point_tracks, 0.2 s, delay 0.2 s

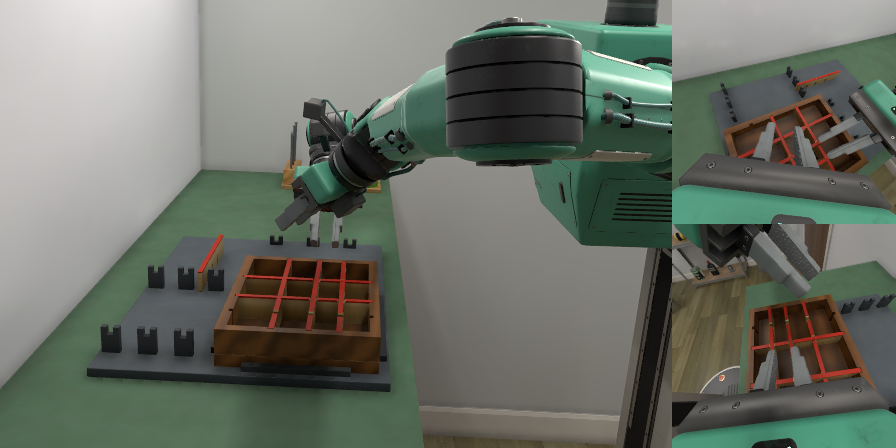R -17 22 1172, -6 84 -54, -100 -5 3, 21. L -61 -8 1077, -62 50 60, 58 -22 78, 27. Base. Camera 510, 4 -96 -29
0: (329.0, 174.3, 1.237)
1: (337.4, 237.7, 1.171)
2: (310.9, 236.3, 1.172)
10: (345.4, 171.0, 1.004)
11: (302.1, 213.5, 1.095)
12: (281.4, 220.7, 1.058)
base: (0.000, 0.000, 0.000)

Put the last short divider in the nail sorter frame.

0: (347.8, 157.7, 1.312)
1: (356.7, 216.4, 1.246)
2: (331.8, 215.1, 1.247)
10: (299.0, 173.9, 1.069)
11: (277.7, 215.3, 1.170)
12: (251.9, 220.0, 1.142)
